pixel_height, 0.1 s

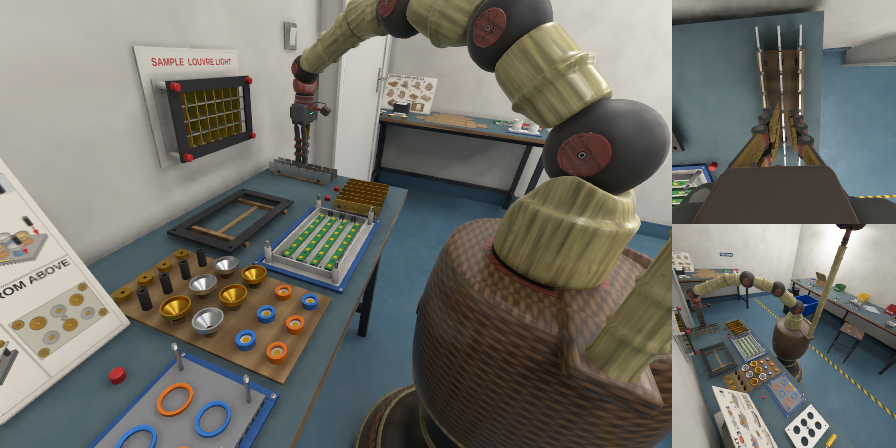R -94 336 1049, -1 100 0, 39 0 92, 14. Base. Camera 412, 4 50 86, 100 -7 0

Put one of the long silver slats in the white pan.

R302155074500500500500 B500500500
